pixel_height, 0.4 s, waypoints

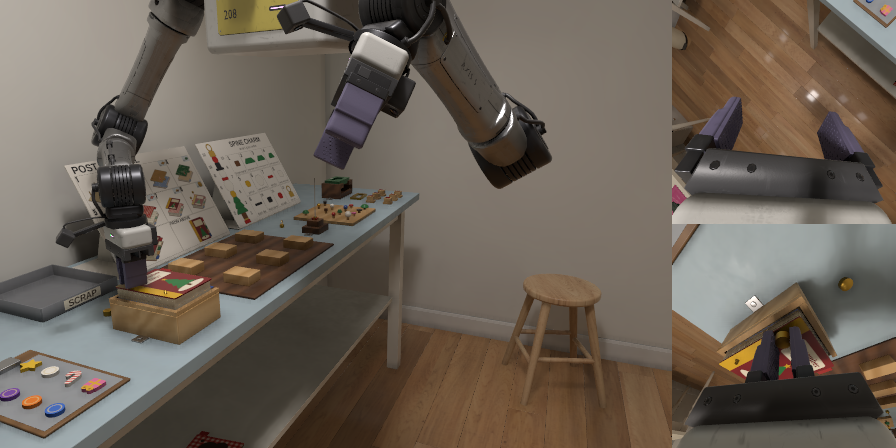R -377 341 887, 0 100 1, -67 0 74, 17. L 3 59 547, -41 83 -38, -15 34 93, 94. Base. Camera 443, 0 26 97, 100 1 0

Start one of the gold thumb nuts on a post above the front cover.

R133278100500603500483 L339142384 B500500500
